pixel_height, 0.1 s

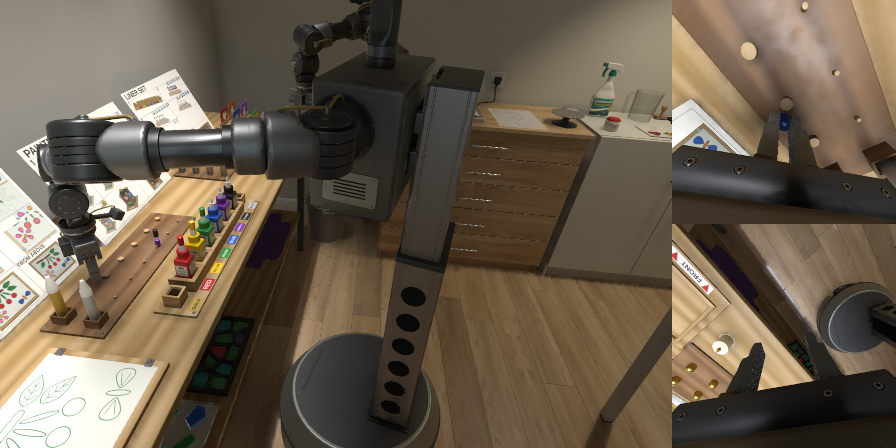R -88 494 1443, 0 100 0, 86 0 -51, 50. L -541 648 747, 0 100 0, 60 0 -80, 12. Base. Camera 668, 3 54 84, 100 -5 0

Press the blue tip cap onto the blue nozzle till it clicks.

R304122174 L094271026500500500488 B500500500
